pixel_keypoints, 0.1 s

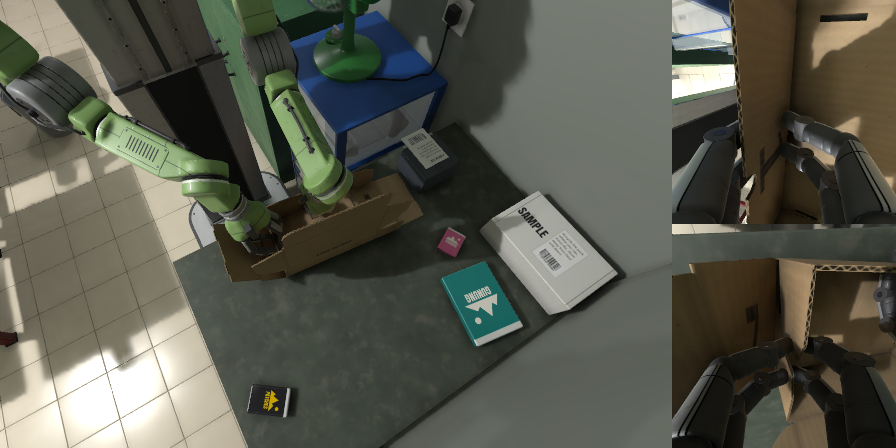R -153 46 798, 33 50 80, 84 -53 -1, 0, tips 18 3 139, 18 15 144, -18 10 147, -18 -2 142. L -61 -59 878, -18 11 98, 41 91 -2, 0, tips 18 4 144, 18 -10 146, -18 -11 146, -18 3 145. Base. Camera 799, 2 -42 -91

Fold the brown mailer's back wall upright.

R405501495430540497436534497t500520484i500477489m500454464r500538468 L473449496473477493470468496t500486492i500528484m500531481r500475485 B500500500
